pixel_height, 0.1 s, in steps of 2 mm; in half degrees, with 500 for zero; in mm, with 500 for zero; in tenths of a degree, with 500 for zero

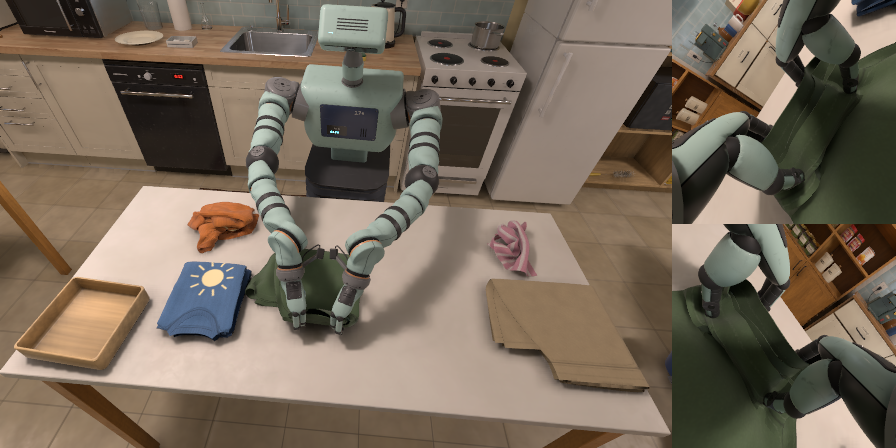R -71 763 452, 0 100 1, 14 1 -99, 17, tips 13 24 105, 17 54 106, 4 54 105. L 29 763 442, 0 100 1, 40 -1 92, 18, tips 13 -24 104, 18 -54 105, 3 -54 105. Base. Camera 1610, 2 70 72, 100 -2 0

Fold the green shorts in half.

R299318423495500500514t501488499i501506499m500506500 L339322424495500503515t499513500i500493500m500493500 B500500500
